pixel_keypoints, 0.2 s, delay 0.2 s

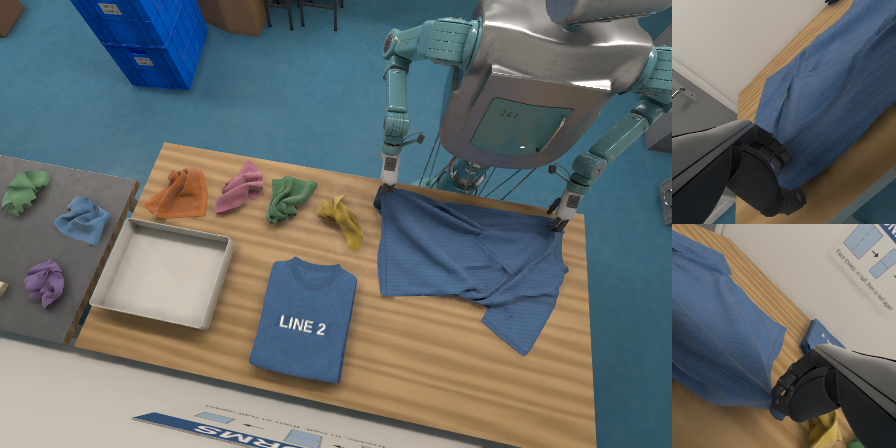R 174 -126 1214, 1 36 93, -20 91 -35, 0, tips 14 42 124, 22 54 125, 4 54 124. L 748 -17 1263, 1 36 93, 19 -92 35, 39, tips 15 -20 124, 21 -74 126, 4 -74 125. Base. Camera 1982, -1 -37 -93

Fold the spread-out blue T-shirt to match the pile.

R555416500551437501550449499t501504498i499496498m500500500 L731472506710480507711507504t500500500i500500500m500500500 B500500500
